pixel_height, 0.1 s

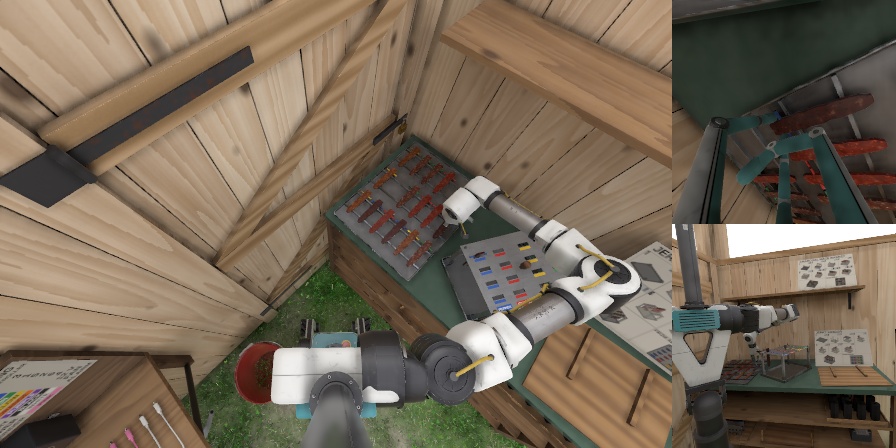R 446 1017 480, 29 92 28, -93 20 30, 45, tips 0 -19 200, -38 -22 122, -20 12 200. Base. Camera 1034, -1 91 41, 100 1 0

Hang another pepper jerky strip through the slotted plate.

R451218025500500500485t500502499i500500500m503497499 B500500500
